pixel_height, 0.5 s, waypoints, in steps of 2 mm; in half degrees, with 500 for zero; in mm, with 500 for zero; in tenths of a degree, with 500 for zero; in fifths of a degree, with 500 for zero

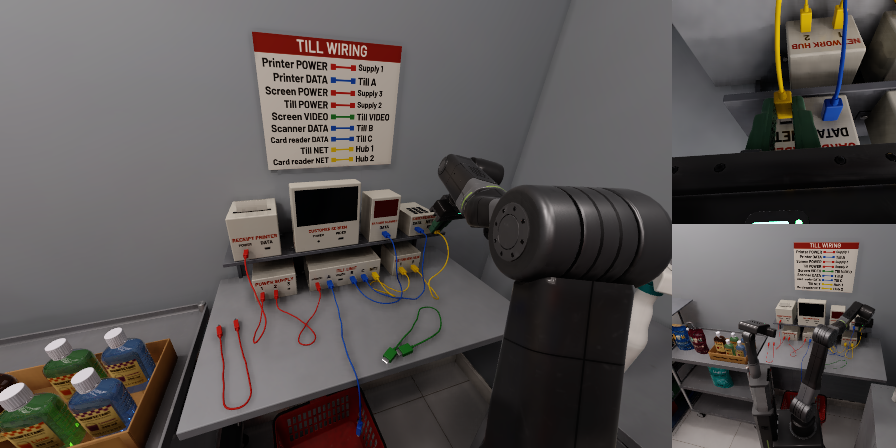R 327 311 662, -14 86 48, -96 0 -28, 15. Base. Head 60 24. Camera 1426, 0 41 91, 100 0 0

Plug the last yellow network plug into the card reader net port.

R431224558500500500485 B500500500 E499500
